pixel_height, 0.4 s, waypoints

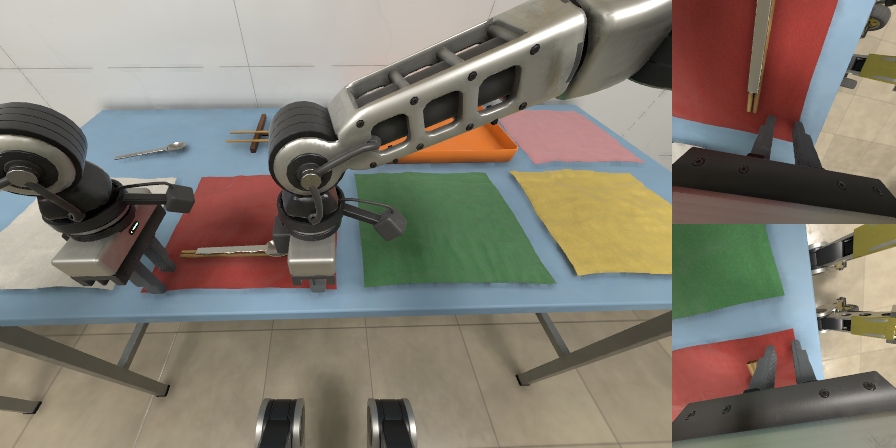R -26 331 193, 0 100 0, 3 0 -100, 22. L -255 331 192, 0 100 0, 3 0 -100, 25. Base. Head 0 49. Camera 345, 0 75 66, 100 0 0

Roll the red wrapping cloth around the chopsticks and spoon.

R317274011500500500496 L160275012500500500493 B500500500 E500500
